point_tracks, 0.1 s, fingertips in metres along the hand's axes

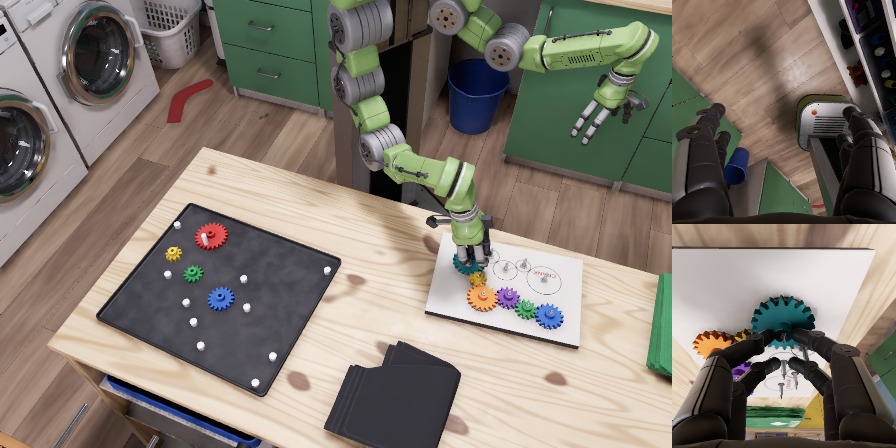R 327 74 1328, 35 65 68, 26 -76 59, 17, tips 18 -17 147, 18 16 147, -18 12 145, -18 -12 145. L 697 -258 1518, 4 62 78, -85 43 -30, 126, tips 18 74 147, 18 -74 147, -18 -74 147, -18 74 147. Base. Camera 1148, -4 -62 -78
0: (466.4, 221.1, 1.247)
1: (475.9, 261.4, 1.317)
2: (477.7, 248.6, 1.339)
3 thumb: (0.018, -0.017, 0.147)
4 index: (0.018, 0.016, 0.147)
5 middle: (-0.018, 0.012, 0.145)
6 ring: (-0.018, -0.012, 0.145)
10: (615.1, 88.5, 1.424)
11: (579.5, 135.8, 1.496)
12: (619.2, 114.8, 1.540)
13 thumb: (0.018, 0.074, 0.147)
14 index: (0.018, -0.074, 0.147)
15 middle: (-0.018, -0.074, 0.147)
16 ring: (-0.018, 0.074, 0.147)
base: (0.000, 0.000, 0.000)

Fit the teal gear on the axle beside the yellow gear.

0: (466.7, 219.5, 1.242)
1: (476.1, 260.7, 1.311)
2: (478.0, 246.6, 1.335)
3 thumb: (0.018, -0.018, 0.147)
4 index: (0.018, 0.018, 0.147)
5 middle: (-0.018, 0.015, 0.145)
6 ring: (-0.018, -0.014, 0.145)
10: (614.9, 88.4, 1.424)
11: (579.4, 135.8, 1.496)
12: (619.1, 114.8, 1.540)
